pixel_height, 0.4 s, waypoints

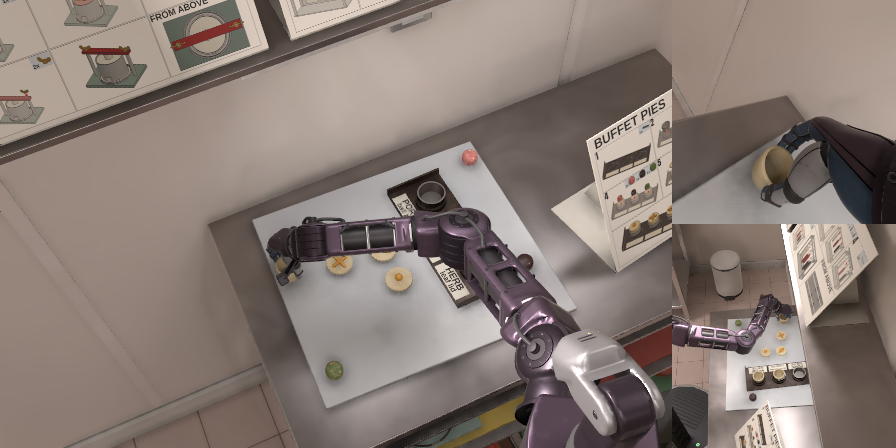R -215 1325 805, 0 100 0, -68 0 74, 46, tips 12 7 105, 20 66 106, 6 67 106, -9 34 55, -18 33 50. Base. Camera 1374, -7 83 56, 100 9 0

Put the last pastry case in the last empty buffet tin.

R287260061500501500485t501504500i500498500m499498499r500500498l501500498 B500500500
